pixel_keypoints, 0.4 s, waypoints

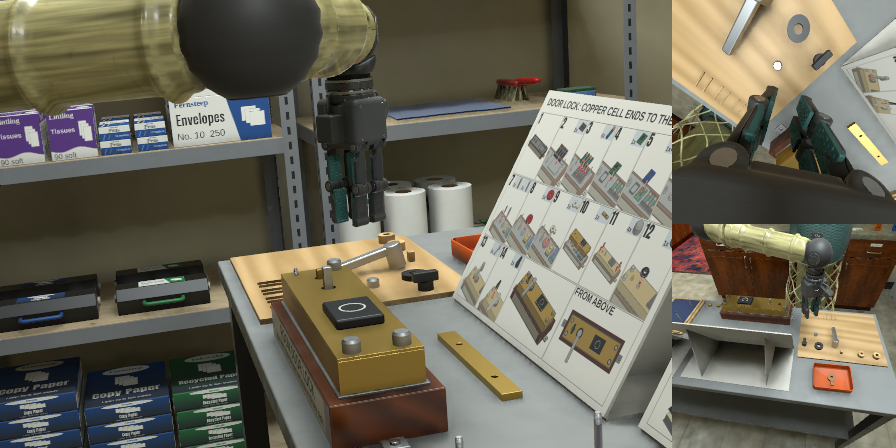R 29 -21 1275, 7 98 21, 65 11 -75, 28. Camera 381, -8 -97 -21

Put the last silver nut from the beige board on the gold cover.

R525398539514526528548524549
